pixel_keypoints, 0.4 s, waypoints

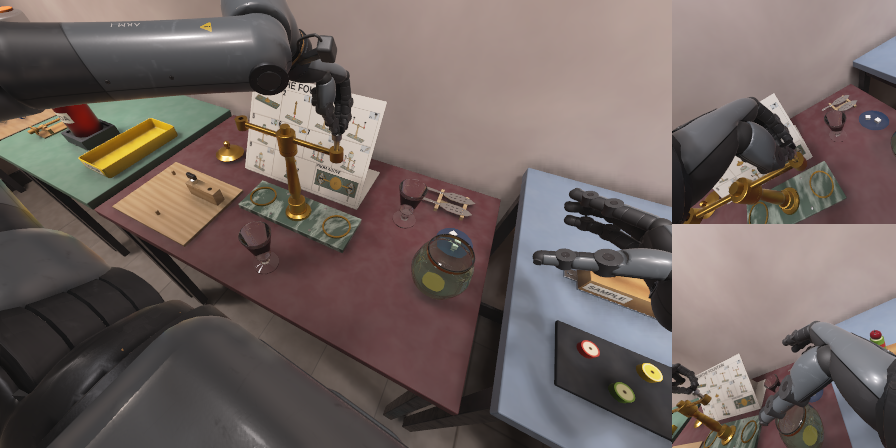R 291 6 343, -66 -31 69, 70 -60 40, 96, tips 17 -13 122, 29 106 123, 6 107 125, -18 107 121. L 3 -186 502, 17 67 72, -48 70 -54, 5, tips 17 -36 122, 24 -58 124, 6 -57 124, -14 -43 57. Camera 601, 0 -63 -78

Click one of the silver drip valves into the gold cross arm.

R868564502t500500500 L488252515498361515503354509t509455471i498526486m500525484r500500500
